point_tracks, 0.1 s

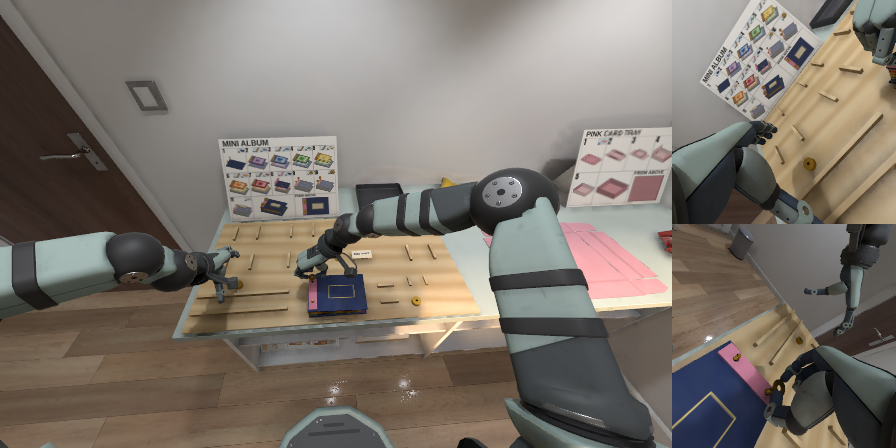R -67 148 618, 0 71 71, -100 5 -5, 7, tips 14 24 91, 15 52 92, 6 37 56, -9 35 51. L -270 135 569, -1 71 70, 7 70 -71, 81, tips 13 25 94, 18 -104 95, 4 -105 96, -11 -105 93. Base. Camera 616, 0 -71 -71
0: (306.9, 249.5, 0.533)
1: (315.6, 276.3, 0.619)
2: (305.6, 276.8, 0.618)
3: (0.014, 0.024, 0.091)
4: (0.015, 0.052, 0.092)
5: (0.006, 0.037, 0.056)
6: (-0.009, 0.035, 0.051)
10: (210.8, 245.9, 0.486)
11: (223.1, 294.6, 0.534)
12: (233.8, 260.1, 0.605)
13: (0.013, 0.025, 0.094)
14: (0.018, -0.104, 0.095)
15: (0.004, -0.105, 0.096)
16: (-0.011, -0.105, 0.093)
base: (0.000, 0.000, 0.000)

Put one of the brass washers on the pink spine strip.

0: (307.4, 250.5, 0.535)
1: (315.8, 276.8, 0.621)
2: (307.1, 277.3, 0.620)
3: (0.014, 0.026, 0.090)
4: (0.015, 0.049, 0.091)
10: (210.8, 245.9, 0.486)
11: (223.0, 294.6, 0.534)
12: (233.7, 260.1, 0.605)
13: (0.013, 0.026, 0.094)
14: (0.018, -0.103, 0.095)
16: (-0.011, -0.104, 0.093)
